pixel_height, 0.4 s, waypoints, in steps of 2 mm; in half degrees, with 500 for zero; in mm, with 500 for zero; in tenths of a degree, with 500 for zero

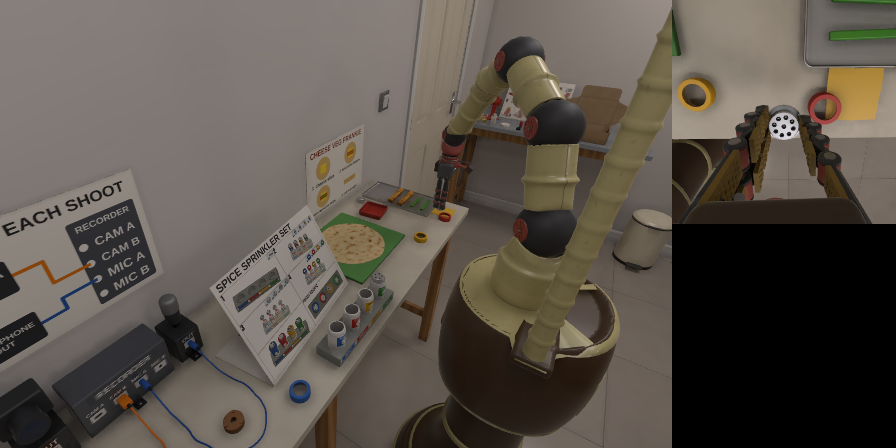R 428 722 1275, 0 100 1, 53 -1 85, 31. Base. Camera 1695, 1 55 84, 100 -1 0

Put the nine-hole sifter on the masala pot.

R427213495499494500469
